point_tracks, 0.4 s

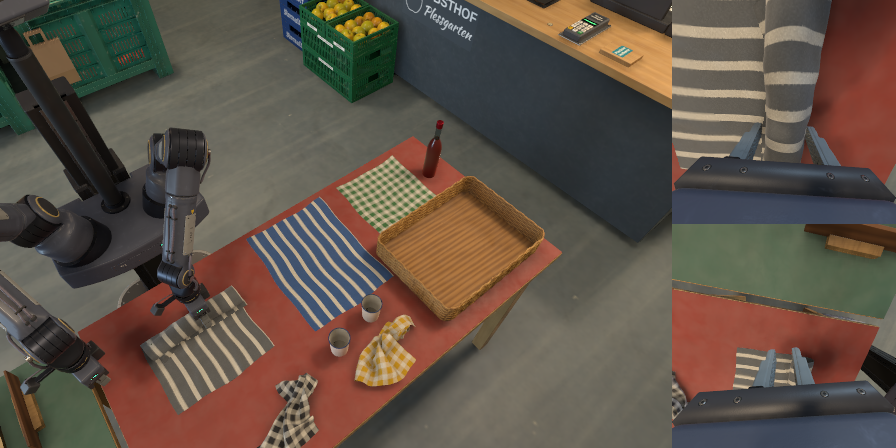R -553 357 1041, 1 59 81, -80 -48 36, 22. L -388 263 1284, 6 63 77, -61 -59 52, 63. Base. Camera 1216, -1 -59 -80
0: (74.4, 357.7, 0.944)
1: (104.6, 380.8, 1.033)
2: (93.7, 369.9, 1.049)
10: (188.0, 292.7, 1.191)
11: (194.5, 304.0, 1.306)
12: (207.5, 323.9, 1.263)
base: (0.000, 0.000, 0.000)

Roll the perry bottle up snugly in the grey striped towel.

0: (74.3, 357.8, 0.944)
1: (104.5, 380.9, 1.033)
2: (93.6, 370.0, 1.048)
10: (183.0, 285.9, 1.212)
11: (195.5, 306.2, 1.314)
12: (205.9, 321.9, 1.256)
